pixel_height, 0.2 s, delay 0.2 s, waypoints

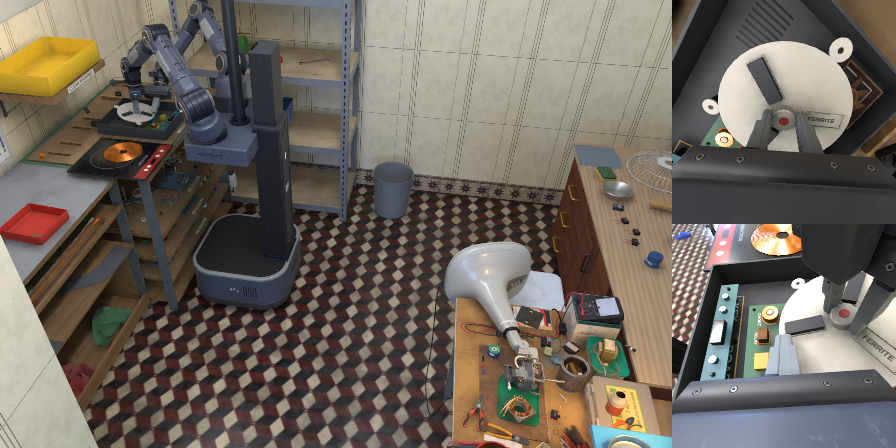R -841 1248 2433, -14 62 -77, -98 0 17, 0. L -918 1231 2417, -12 99 4, -37 -8 92, 29. Base. Camera 1316, 0 62 79, 100 -1 0

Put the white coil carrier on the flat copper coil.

R153106084503502498501 L133106105498501498471 B500500500
